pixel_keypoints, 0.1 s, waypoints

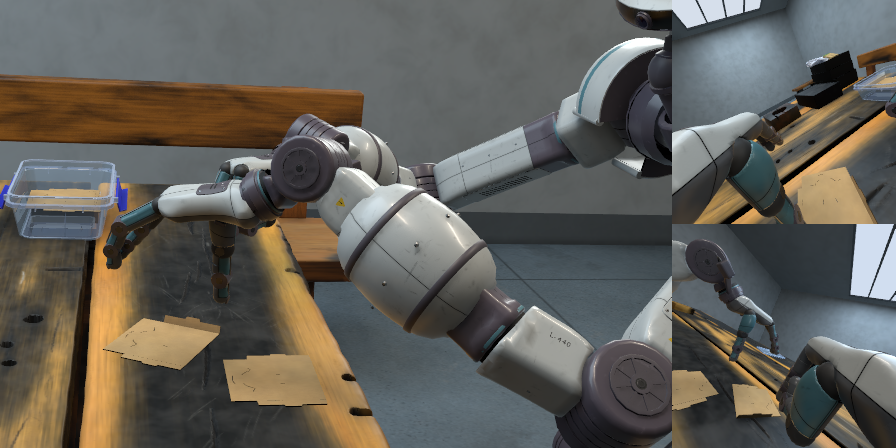R -162 22 1485, -35 90 -26, -59 -43 -68, 0, tips 30 54 100, 26 59 154, 9 55 93. L -216 62 1304, -37 81 45, 92 37 9, 119, tips 21 14 152, 30 -130 154, 6 -130 154. Camera 1373, 8 -95 -30

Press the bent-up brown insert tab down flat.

R397470467368584469360577467t500500500i500501500m500500500 L324483542345625530253563544i500500500m500500500
